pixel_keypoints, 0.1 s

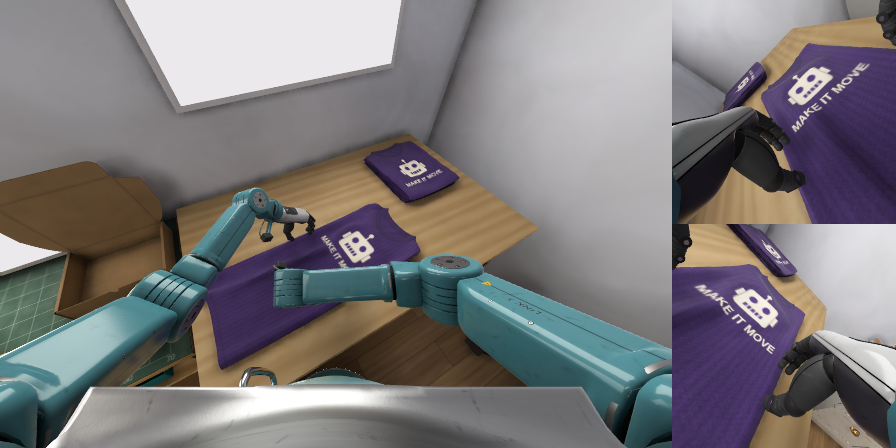R -1 192 622, 0 62 78, 87 -40 31, 46, tips 15 16 124, 21 77 125, 4 77 125. L -118 35 746, 0 62 79, -86 40 -31, 46, tips 15 -16 125, 21 -77 125, 4 -77 126. Base. Head 0 52. Camera 664, 0 -62 -79

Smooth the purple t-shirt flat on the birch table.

R498576517487613513510594517t500500500i500499500m500500500 L460482515454524512475510516t500500500i500500500m500500500
